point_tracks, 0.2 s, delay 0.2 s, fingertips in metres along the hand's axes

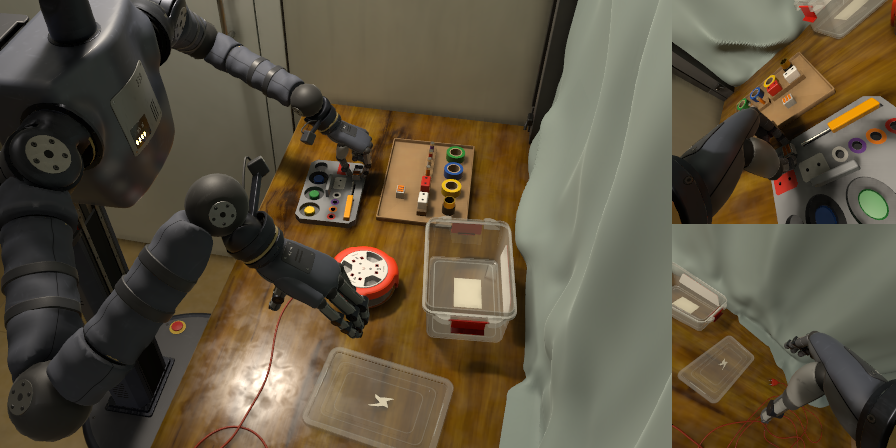R -25 115 923, 3 70 72, 98 11 -16, 96, tips 15 -12 123, 21 106 124, 4 106 125, -13 107 122, -28 104 102. L 50 -124 1640, 8 70 71, -99 -6 16, 10, tips 16 -29 125, 16 -62 126, 6 -45 62, -10 -43 56, -22 -42 50. Base. Camera 1123, -4 -70 -72
0: (310.8, 248.5, 0.837)
1: (274.6, 302.5, 0.932)
2: (358.5, 313.7, 0.914)
3 thumb: (0.015, -0.012, 0.123)
4 index: (0.021, 0.106, 0.124)
5 middle: (0.004, 0.106, 0.125)
6 ring: (-0.013, 0.107, 0.122)
7 little: (-0.028, 0.104, 0.102)
10: (353.0, 131.6, 1.555)
11: (349.7, 171.0, 1.643)
12: (362.1, 171.6, 1.638)
13 thumb: (0.016, -0.029, 0.125)
14 index: (0.016, -0.062, 0.126)
15 middle: (0.006, -0.045, 0.062)
16 ring: (-0.010, -0.043, 0.056)
17 little: (-0.022, -0.042, 0.050)
base: (0.000, 0.000, 0.000)

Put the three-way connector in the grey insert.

0: (310.9, 248.6, 0.837)
1: (274.8, 302.5, 0.932)
2: (358.7, 313.7, 0.914)
10: (353.1, 131.6, 1.555)
11: (348.3, 170.9, 1.643)
12: (363.7, 171.6, 1.637)
13 thumb: (0.015, -0.024, 0.125)
14 index: (0.016, -0.070, 0.125)
15 middle: (0.006, -0.044, 0.071)
16 ring: (-0.010, -0.041, 0.064)
17 little: (-0.021, -0.039, 0.057)
base: (0.000, 0.000, 0.001)
